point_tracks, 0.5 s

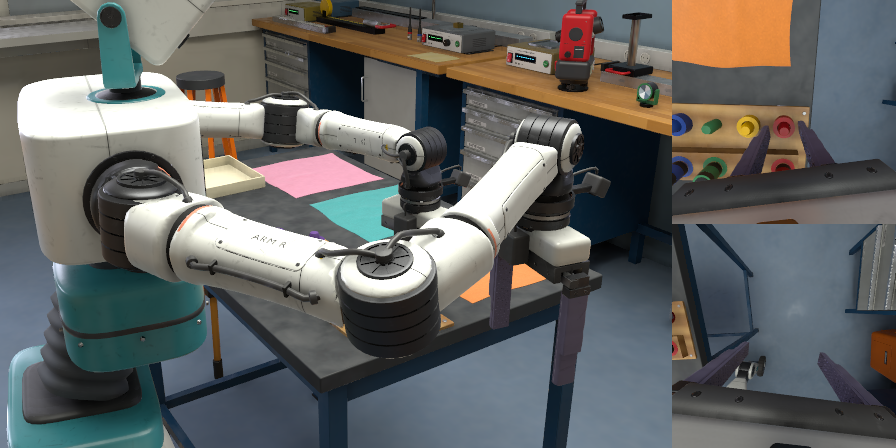R 240 149 961, 2 92 39, 35 36 -87, 128. L 137 124 1289, 2 92 39, 67 27 -69, 52. Base. Camera 628, -2 -92 -39
0: (536.6, 255.7, 0.915)
1: (496.7, 315.9, 1.025)
2: (564.9, 374.5, 0.897)
10: (418.6, 231.1, 1.243)
11: (433.4, 304.8, 1.265)
12: (401.4, 290.1, 1.314)
base: (0.000, 0.000, 0.000)

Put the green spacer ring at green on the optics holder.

0: (536.6, 255.6, 0.915)
1: (496.7, 315.8, 1.025)
2: (565.0, 374.4, 0.897)
10: (411.3, 186.8, 1.228)
11: (426.4, 262.1, 1.250)
12: (394.2, 248.8, 1.299)
